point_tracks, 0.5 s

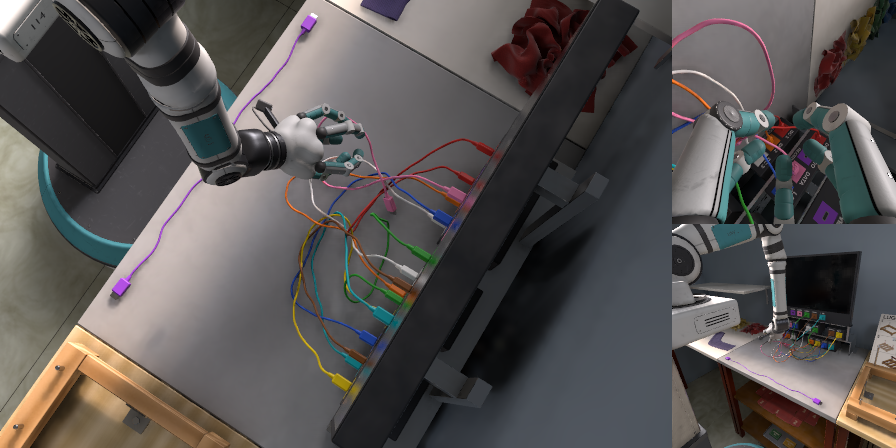R 19 -139 1200, 75 -16 64, 66 23 -72, 40, tips 0 -28 146, 27 -9 147, 17 23 147, -16 22 146, -27 -9 147. Base. Camera 1274, 1 -22 -98
0: (289.7, 147.4, 1.123)
1: (334.3, 138.5, 1.221)
2: (358.0, 143.8, 1.178)
3: (0.000, -0.028, 0.146)
4: (0.027, -0.009, 0.147)
5: (0.017, 0.023, 0.147)
6: (-0.016, 0.022, 0.146)
7: (-0.027, -0.009, 0.147)
base: (0.000, 0.000, 0.000)

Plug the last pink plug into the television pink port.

0: (292.4, 153.4, 1.140)
1: (335.1, 142.2, 1.238)
2: (358.9, 146.2, 1.195)
4: (0.026, -0.008, 0.147)
5: (0.017, 0.022, 0.146)
6: (-0.017, 0.023, 0.146)
